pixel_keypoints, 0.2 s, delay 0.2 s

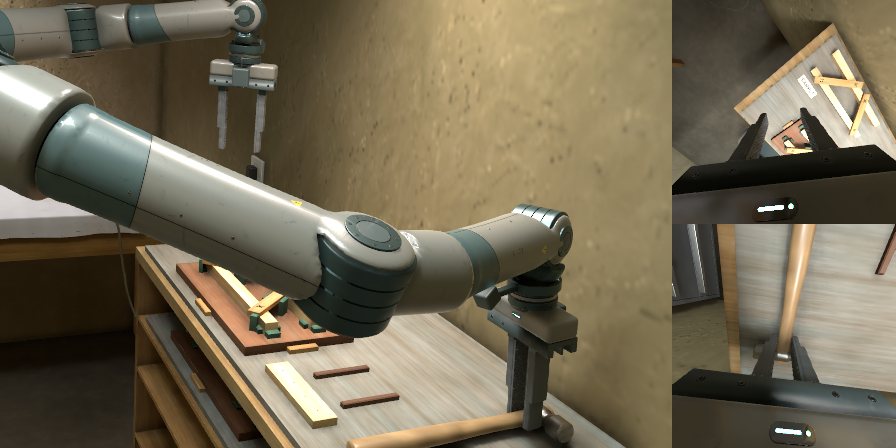R 257 259 1127, 1 95 32, -43 -28 86, 24. L -197 -163 1689, -9 95 29, 99 11 -3, 61. Base. Camera 582, 9 -95 -29

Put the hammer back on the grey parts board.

R693666502690790510681780492 L406292500422382499383376499 B500500500
